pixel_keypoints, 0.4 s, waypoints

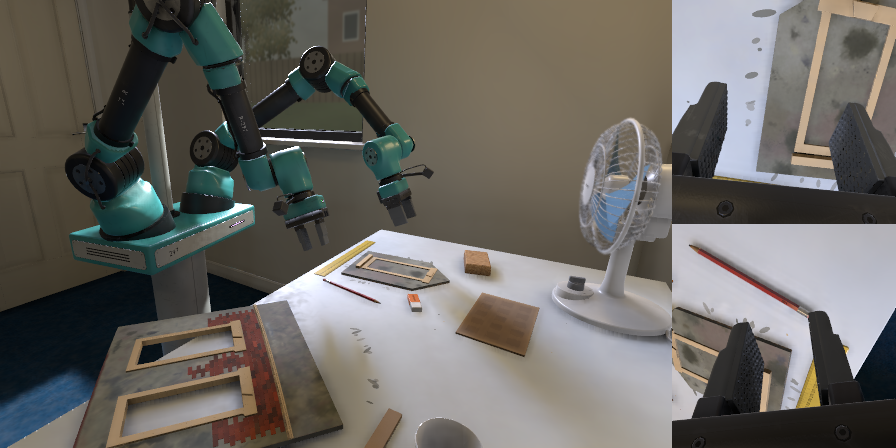R -49 43 842, 31 95 -1, -92 31 24, 34. L 191 -19 994, 36 93 8, -47 25 -85, 70. Camera 396, 1 -96 -29

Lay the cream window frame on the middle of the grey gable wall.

R455451485489516479454532490 L552428500562494500572483500
